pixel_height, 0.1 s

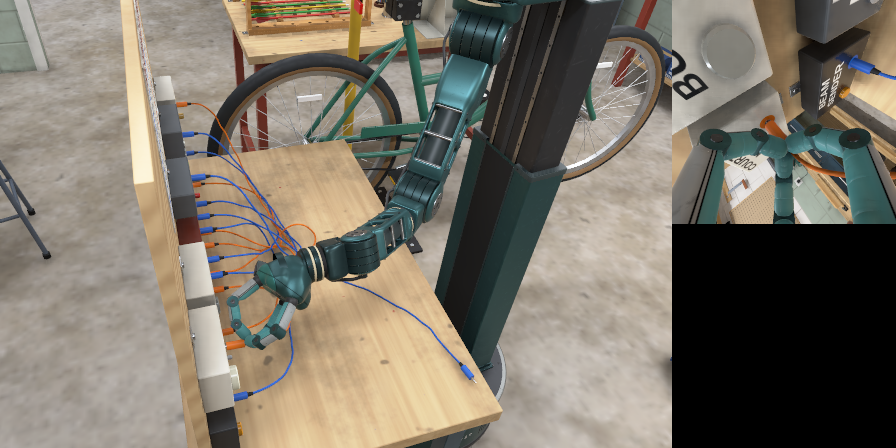R -111 724 529, -53 44 -72, 82 48 -32, 1, tips 0 -5 133, 9 5 137, -9 5 137. Base. Camera 938, 3 66 75, 100 -5 0

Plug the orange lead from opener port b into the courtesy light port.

R234344214500500500499t500505497i487493489m513492489
